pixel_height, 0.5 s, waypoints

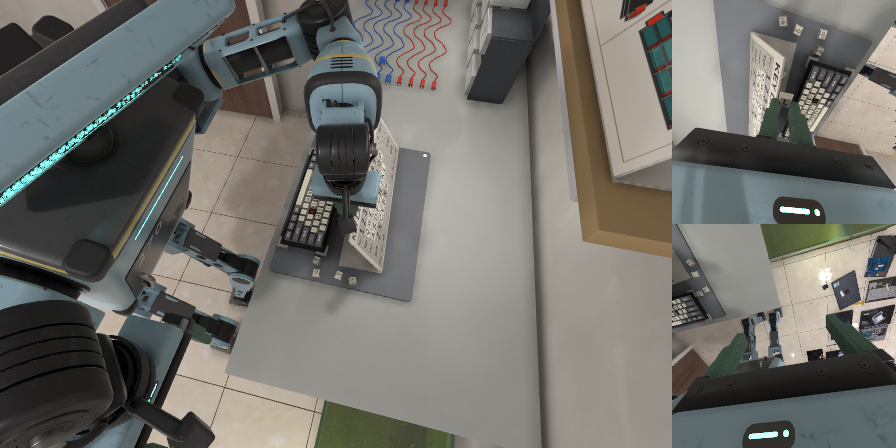R -188 435 16, 0 100 0, -24 0 -97, 110. L 14 576 343, 5 99 13, -98 2 20, 15. Base. Camera 770, -1 88 47, 100 1 0

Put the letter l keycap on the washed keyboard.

R178389335 L316191154499410501494
